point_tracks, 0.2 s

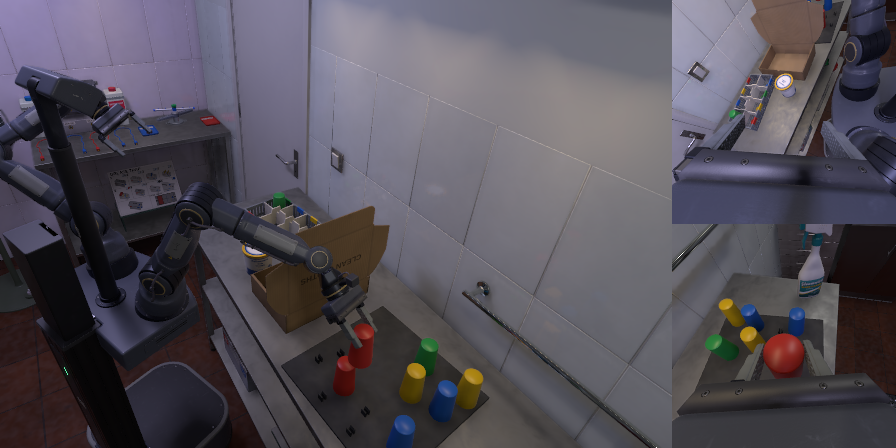R 71 279 1054, 53 85 1, -64 40 -65, 53. L -673 -276 1414, 70 66 27, -53 74 -42, 110. Base. Camera 1982, 6 -82 -57
0: (338.2, 294.0, 1.053)
1: (372.2, 326.5, 1.078)
2: (354.6, 343.5, 1.030)
10: (103.6, 114.4, 1.381)
11: (119.5, 153.5, 1.386)
12: (147.9, 128.1, 1.441)
base: (0.000, 0.000, 0.000)

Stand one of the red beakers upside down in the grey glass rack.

0: (335.2, 271.7, 1.045)
1: (369.1, 305.2, 1.069)
2: (352.0, 320.7, 1.023)
10: (103.5, 114.4, 1.381)
11: (119.4, 153.5, 1.386)
12: (147.8, 128.1, 1.441)
